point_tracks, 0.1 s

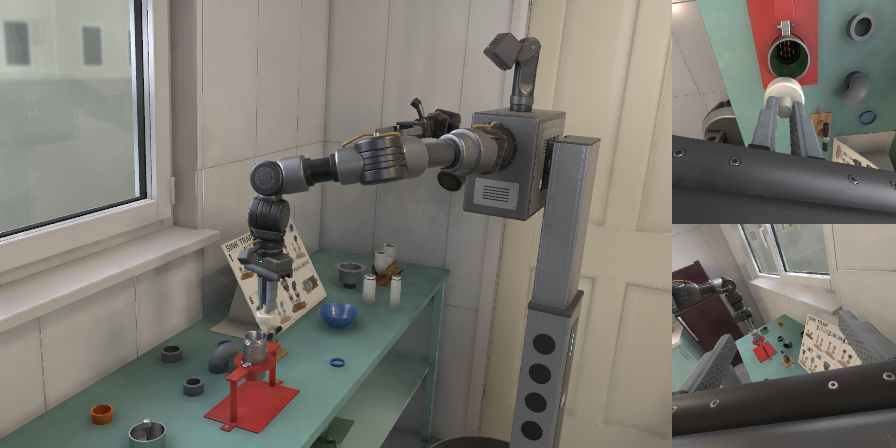R 178 -290 2004, -77 19 -61, -64 -14 76, 110. L -155 179 1424, -5 97 26, -73 -21 64, 14. Camera 779, 5 -97 -25
0: (417.6, 127.3, 2.078)
1: (406.3, 131.7, 1.955)
2: (377.3, 130.6, 2.054)
10: (267.5, 251.8, 1.393)
11: (261.0, 300.6, 1.435)
12: (271.2, 305.1, 1.413)

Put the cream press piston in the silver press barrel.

0: (417.6, 127.3, 2.078)
1: (406.3, 131.7, 1.955)
2: (377.2, 130.6, 2.054)
10: (263.8, 253.7, 1.386)
11: (259.4, 303.7, 1.423)
12: (265.4, 306.4, 1.410)
